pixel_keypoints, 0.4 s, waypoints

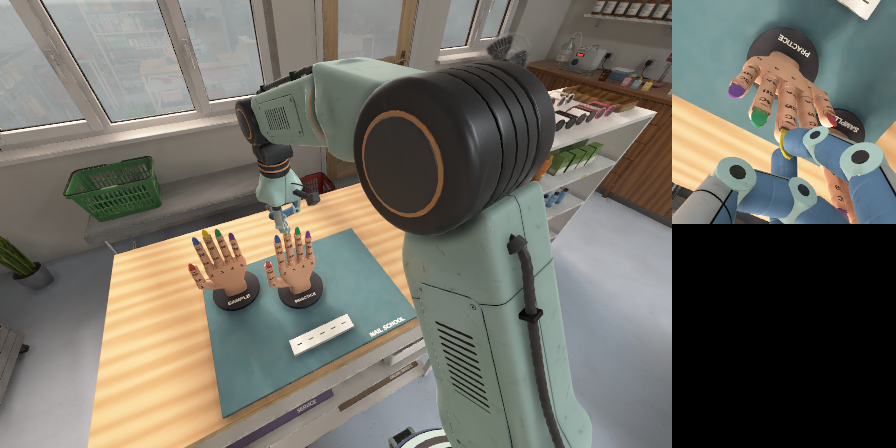R -115 2 625, 2 72 70, -90 32 -31, 13, tips 0 26 99, 7 4 147, -7 4 147. Base. Camera 712, 0 -73 -68

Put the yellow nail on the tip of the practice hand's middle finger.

R442441506455501502447504508t500500500i495500498m504499499
